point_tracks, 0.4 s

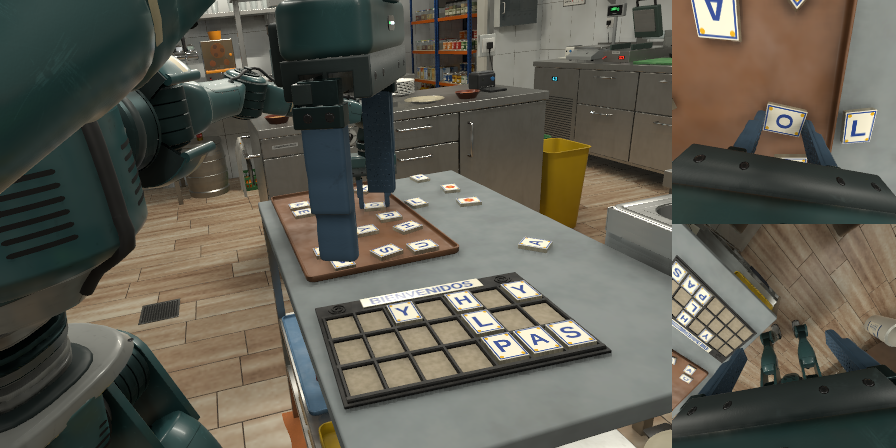R 18 -14 318, 9 93 36, -28 37 -89, 110. L 93 -53 1184, 9 93 36, 100 -7 -5, 51. Base. Camera 404, -9 -93 -36
0: (346.5, 0.7, 0.275)
1: (381.3, 173.5, 0.375)
2: (334.7, 241.2, 0.260)
10: (370.4, 152.9, 1.141)
11: (387.9, 200.1, 1.183)
12: (358.8, 202.3, 1.186)
base: (0.000, 0.000, 0.000)

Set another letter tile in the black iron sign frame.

10: (370.1, 146.6, 1.134)
11: (385.6, 194.5, 1.175)
12: (360.5, 196.3, 1.179)
